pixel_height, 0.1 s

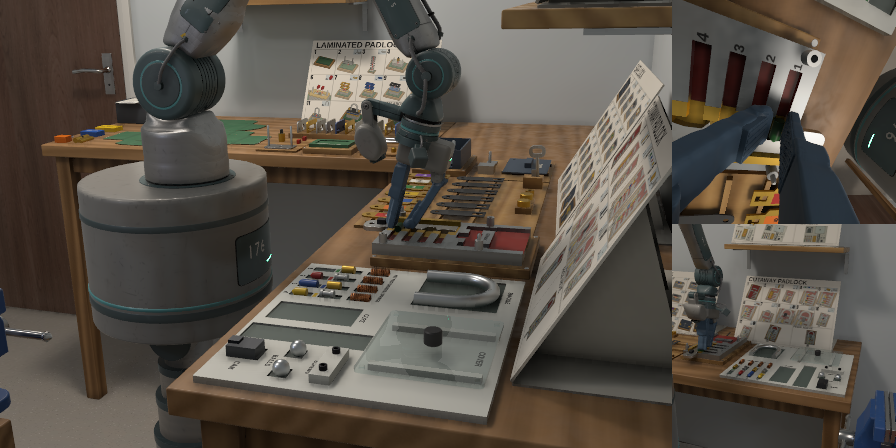R 91 370 1252, -23 97 8, -92 -24 30, 13. Base. Camera 423, -1 29 96, 100 3 0

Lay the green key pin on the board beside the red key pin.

R399218055500500499500 B500500500
